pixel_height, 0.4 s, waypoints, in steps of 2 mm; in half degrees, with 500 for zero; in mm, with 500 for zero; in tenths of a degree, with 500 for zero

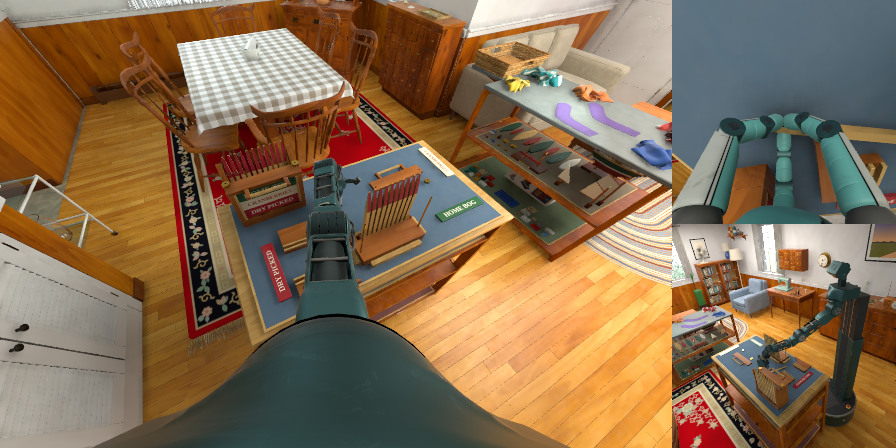R -20 700 602, -6 100 -1, -33 -3 -94, 7, tips 0 -9 149, 7 4 151, -16 9 152. Base. Camera 1583, 0 81 59, 100 0 0

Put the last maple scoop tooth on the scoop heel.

R334198465513511482493t500503499i490495494m512494494 B500500500
